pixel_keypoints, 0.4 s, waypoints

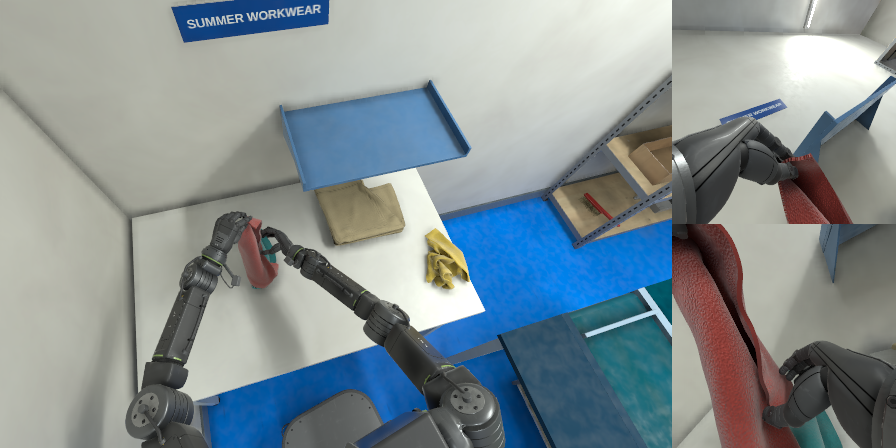R -245 61 1129, -95 16 28, -7 -95 31, 44, tips 13 11 105, 18 68 105, 3 68 105, -10 68 102, -23 70 92. L -243 -12 950, 35 -47 81, -25 78 57, 0, tips 13 -31 106, 19 -44 106, 2 -41 106, -10 -39 102, -23 -40 91. Base. Camera 1214, 6 -47 -88

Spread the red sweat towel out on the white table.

R458521498424541500424518496t500505500i500494500m500494500r500494500l500494500 L383526500t505463479i496523489m502510494l500499501 B500500500
